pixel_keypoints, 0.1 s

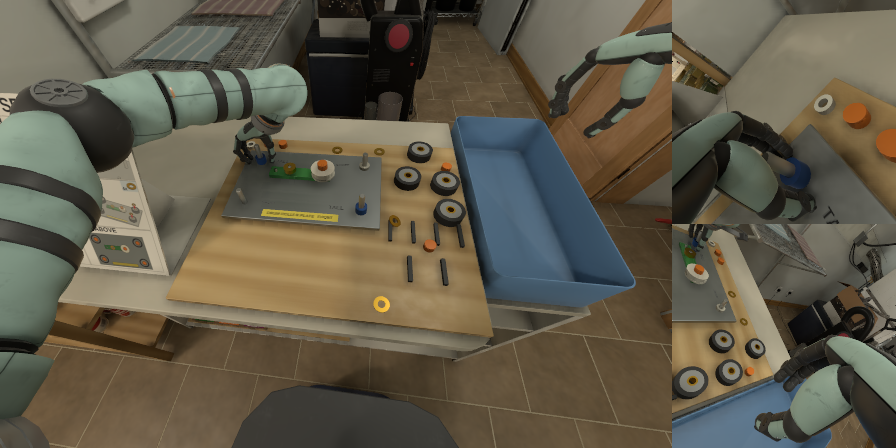R 306 -135 325, 3 57 82, -39 -75 53, 34, tips 12 16 105, 18 62 105, 3 62 105. L -183 -158 612, 3 55 83, 99 9 -9, 41, tips 13 -12 105, 18 -66 106, 3 -66 105. Base. Head 7 42. Camera 444, -3 -57 -82

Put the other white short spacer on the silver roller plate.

R837158500t500500500i500499500m500500500 L407331498434401499413398498t500499500i500500500m500500500 B500500500
